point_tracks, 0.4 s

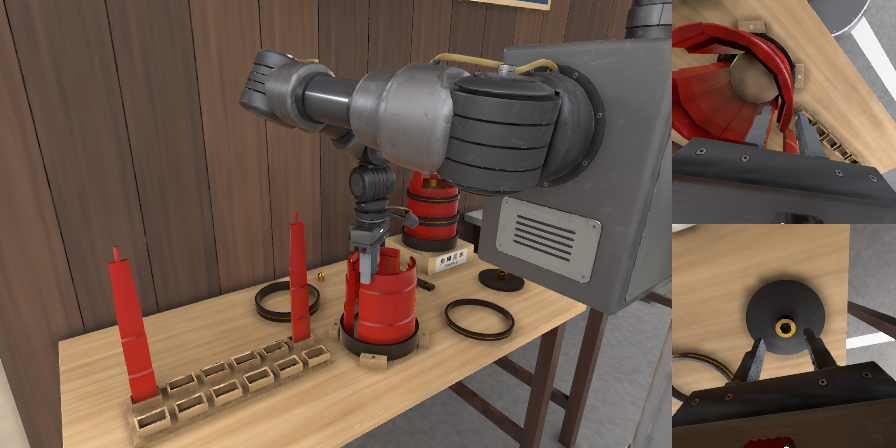R 523 114 1296, 0 94 34, 84 -19 51, 54. L 74 110 922, 0 94 35, -45 31 -84, 35. Base. Camera 631, 0 -94 -35
0: (508.1, 223.3, 1.255)
1: (495.2, 262.3, 1.277)
2: (510.2, 256.7, 1.315)
10: (369.8, 221.8, 0.880)
11: (363.6, 277.9, 0.899)
12: (373.1, 267.7, 0.945)
base: (0.000, 0.000, 0.000)

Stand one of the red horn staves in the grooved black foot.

0: (508.2, 223.2, 1.255)
1: (495.4, 262.3, 1.277)
2: (510.3, 256.7, 1.315)
10: (356.7, 177.4, 0.851)
11: (353.0, 236.7, 0.868)
12: (358.6, 227.5, 0.918)
